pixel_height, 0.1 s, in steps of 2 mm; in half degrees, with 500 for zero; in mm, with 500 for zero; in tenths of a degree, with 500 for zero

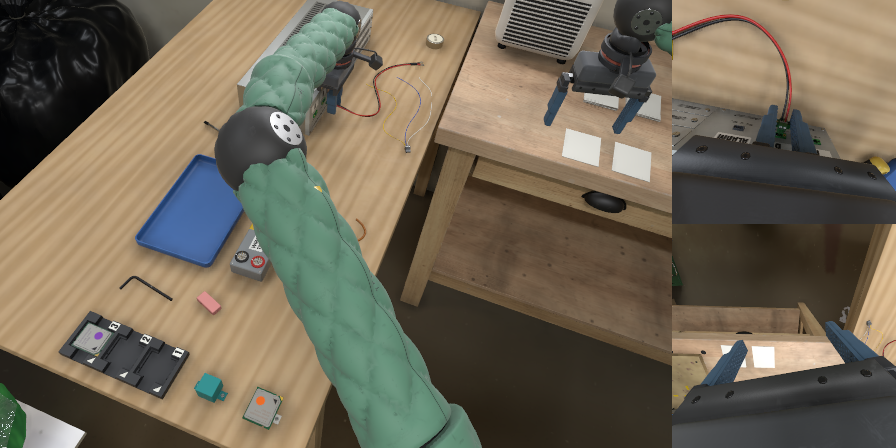R 464 570 676, 0 100 0, -99 0 11, 110. L 37 779 946, 0 100 1, -37 0 -93, 19. Base. Camera 1660, 4 79 61, 100 -5 0

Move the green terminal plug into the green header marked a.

R583120545500500500500 L334106440500500500481 B500500500
